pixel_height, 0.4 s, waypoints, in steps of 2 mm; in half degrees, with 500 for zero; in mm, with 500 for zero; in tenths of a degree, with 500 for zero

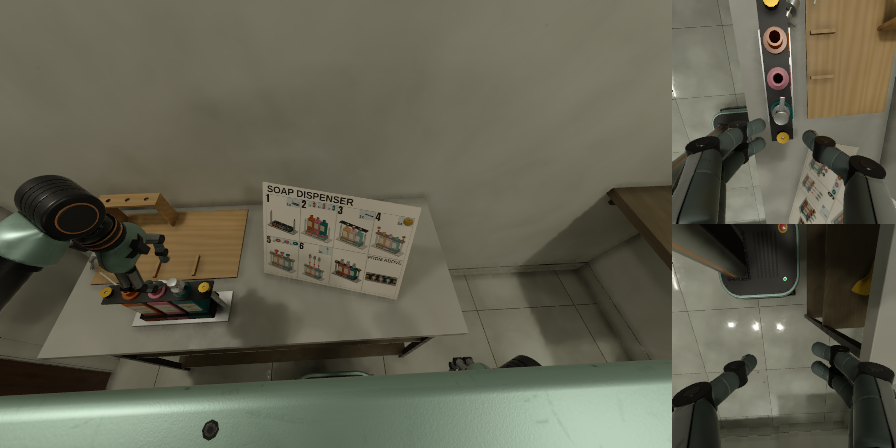R 299 727 22, 0 100 0, -5 0 100, 60, tips 0 -39 145, 12 38 146, -12 38 146. L -381 517 232, -3 100 5, 7 -5 100, 40, tips 0 29 145, 12 -28 146, -12 -28 147. Base. Camera 1580, 0 83 56, 100 0 0

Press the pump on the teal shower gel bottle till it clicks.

R462389426500500500501t500500500i500501500m500501500 L161274520495500497501t500500500i500500500m500500500 B500500500
